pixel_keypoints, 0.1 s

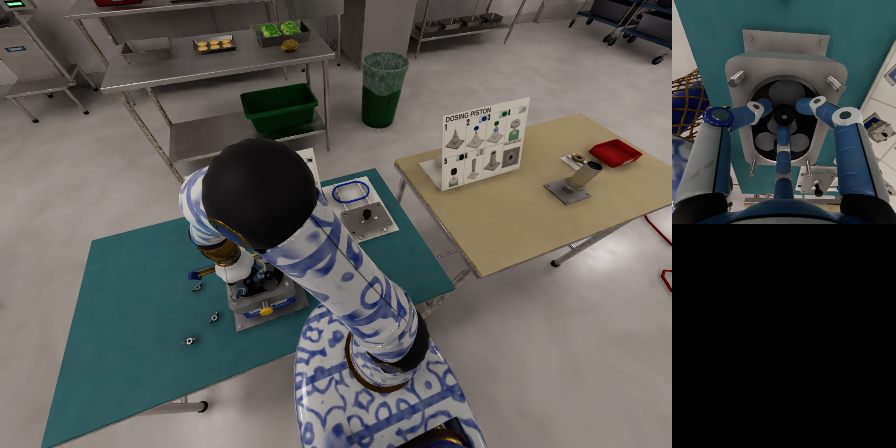R -249 160 692, 0 58 82, 12 -81 58, 33, tips 0 -24 147, 22 12 147, -22 12 146. Base. Head -20 54. Camera 808, 0 -58 -81

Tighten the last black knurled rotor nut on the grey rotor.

R396554500408595504414572497t500505500i495498500m504498500 B500500500
